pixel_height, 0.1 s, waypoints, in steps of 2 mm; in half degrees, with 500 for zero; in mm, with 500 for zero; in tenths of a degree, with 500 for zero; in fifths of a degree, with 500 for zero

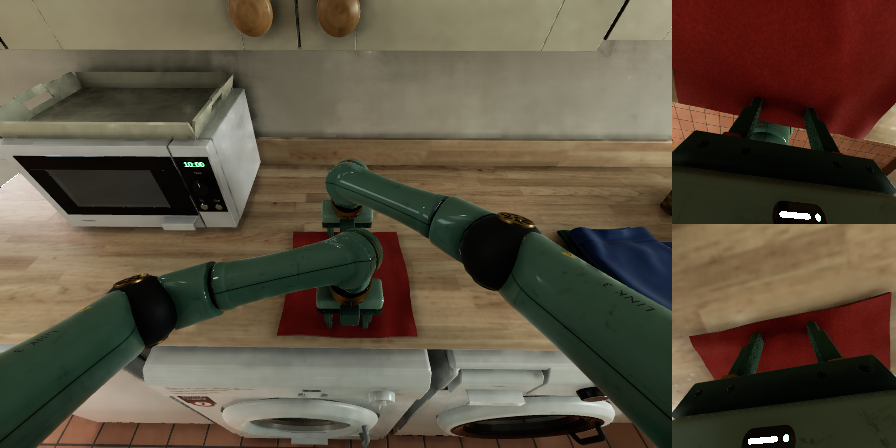R 25 532 477, 0 98 21, 100 0 -1, 62. L 23 534 249, 0 100 0, 100 0 -1, 60. Base. Head 0 46. Camera 1462, 0 72 70, 100 0 0

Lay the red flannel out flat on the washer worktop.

R345235464 L346321463500500499502 B500500500 E500501
